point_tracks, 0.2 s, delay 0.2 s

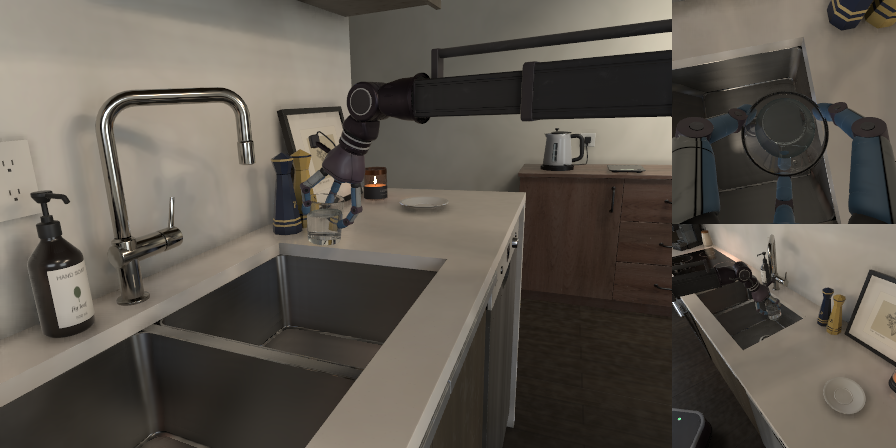R -20 -28 963, -35 79 50, 88 9 47, 73, tips 0 -44 146, 40 22 146, -37 22 146. Camera 1232, -5 -97 -25
0: (346.0, 160.1, 0.902)
1: (305.2, 207.1, 0.941)
2: (344.7, 211.7, 0.984)
3: (0.000, -0.044, 0.146)
4: (0.040, 0.022, 0.146)
5: (-0.037, 0.022, 0.146)

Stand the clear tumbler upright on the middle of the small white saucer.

0: (370.3, 153.9, 0.991)
1: (336.7, 197.1, 1.042)
2: (367.7, 201.3, 1.070)
3: (0.000, -0.023, 0.140)
4: (0.011, 0.002, 0.136)
5: (-0.011, 0.009, 0.138)
